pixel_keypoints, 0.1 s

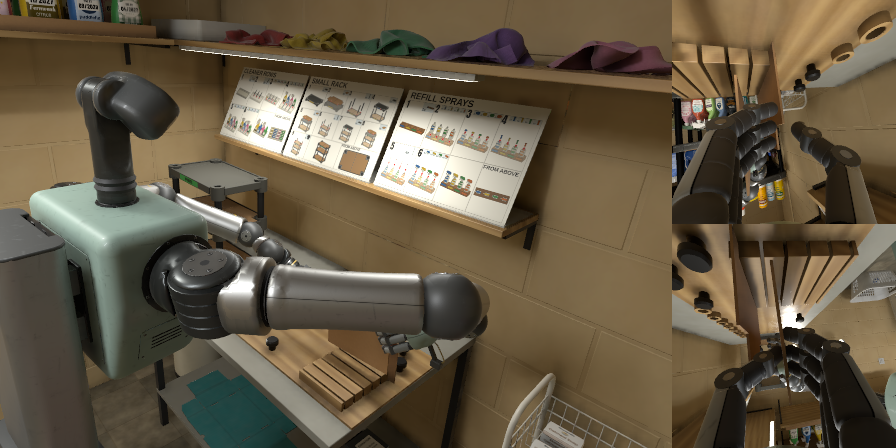R 123 280 1119, -70 32 64, -61 21 -77, 0, tips 0 -9 143, 23 7 147, 0 7 147, -23 8 146. L -10 231 1292, 77 64 -4, 47 -51 73, 16, tips 0 17 145, 23 -16 146, 0 -16 146, -23 -15 146. Base. Camera 1619, 6 -93 -37

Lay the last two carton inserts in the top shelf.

R587662471547672473543677473t500513494i500492497m500492496r500492496 L465582499500614503494629498t500500500i500499500m500499500r500500500 B500500500
